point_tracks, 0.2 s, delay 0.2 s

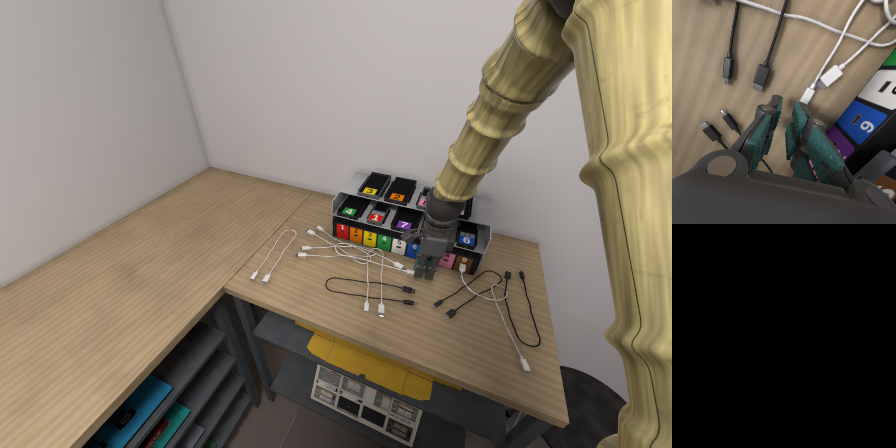R 247 129 814, -3 79 62, 20 -60 78, 17. Base. Head 1 38. Camera 649, 0 -79 -61
0: (433.1, 236.6, 0.740)
1: (423.2, 273.8, 0.800)
2: (422.7, 264.4, 0.828)
base: (0.000, 0.000, 0.000)
head: (0.018, 0.657)

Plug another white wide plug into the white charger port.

0: (418.4, 219.4, 0.749)
1: (406.9, 257.9, 0.807)
2: (410.2, 247.3, 0.841)
